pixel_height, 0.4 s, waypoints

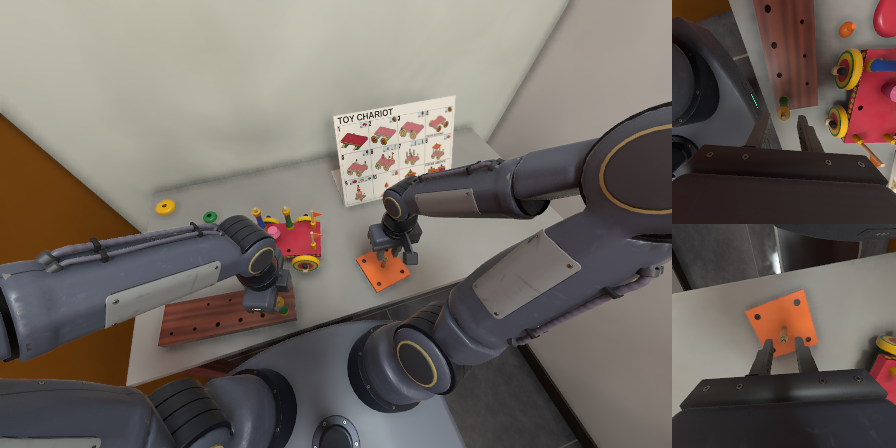R 133 584 309, 0 100 0, -97 0 -22, 30. L -130 534 179, 0 100 0, 6 0 100, 38. Base. Camera 669, 0 82 57, 100 0 0

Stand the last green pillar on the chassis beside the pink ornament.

R383261037500500500500 L277301102500501500500 B500500500
